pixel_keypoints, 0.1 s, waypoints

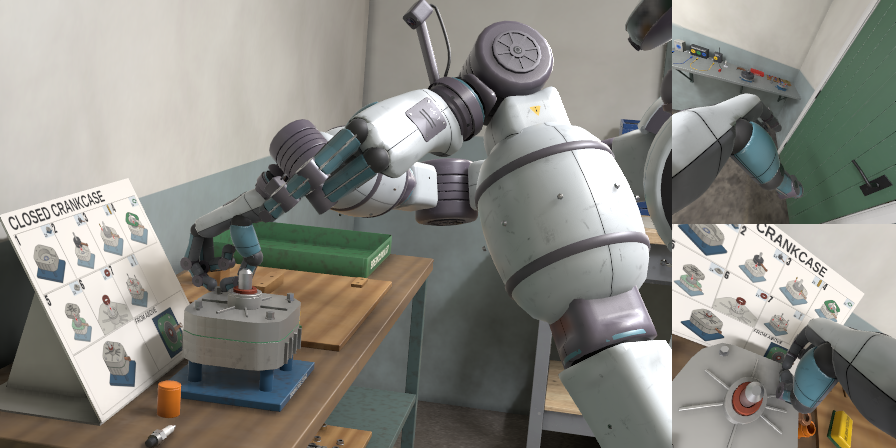R -179 104 1648, -8 98 16, -93 -13 34, 0, tips 24 46 133, 28 71 135, 9 54 82. L -43 -28 1007, -82 52 23, 14 -20 97, 68, tips 21 2 153, 21 -118 155, 9 -54 93. Base. Camera 1380, 7 -98 -17

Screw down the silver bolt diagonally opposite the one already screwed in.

R387484499390601499376597501t500500499i500502500m500500502 L558352501461444499444467504t500499500i500501501m500500500 B500500500
